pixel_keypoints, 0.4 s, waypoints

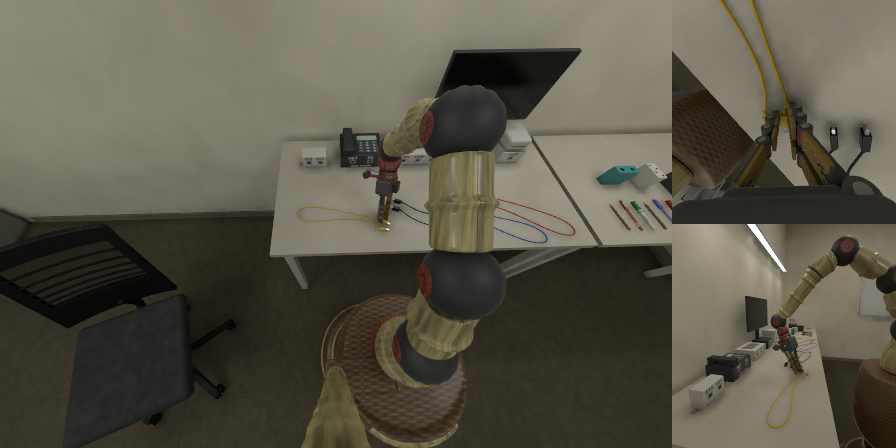R 185 -29 904, 1 79 61, 49 -54 69, 12. Base. Camera 805, 0 -48 -88

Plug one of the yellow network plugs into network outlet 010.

R548450501542493495547484506 B500500500
